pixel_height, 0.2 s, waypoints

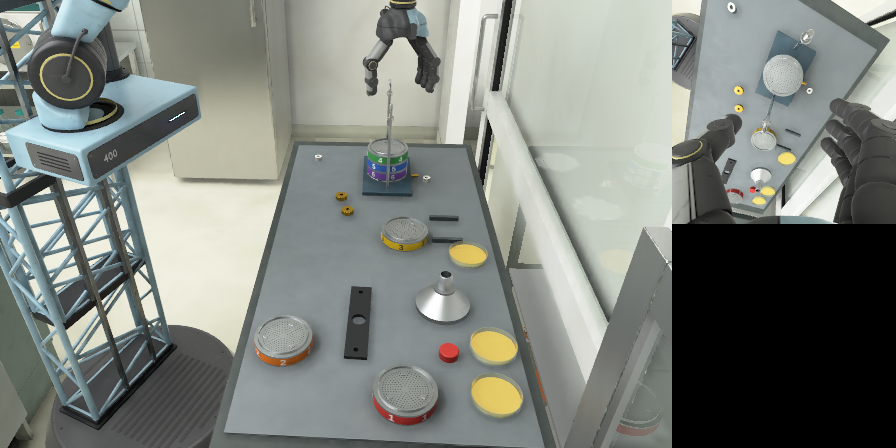R 145 499 1312, 0 100 -1, 95 0 31, 114, tips 0 -69 176, 30 67 179, 0 68 178, -30 67 178. Base. Camera 787, -1 57 82, 100 1 0

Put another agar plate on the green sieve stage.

R410090288500500501499t500499500i500500500m500500500r500500500 B500500500
